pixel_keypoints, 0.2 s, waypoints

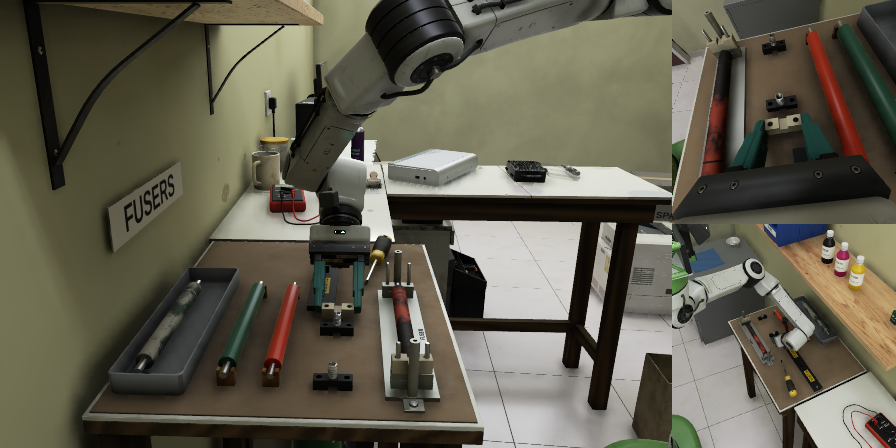R 3 119 847, -3 87 -49, -100 -2 4, 47. Base. Camera 398, 0 -95 -31

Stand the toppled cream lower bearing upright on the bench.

R504513500520616500483616500 B500500500
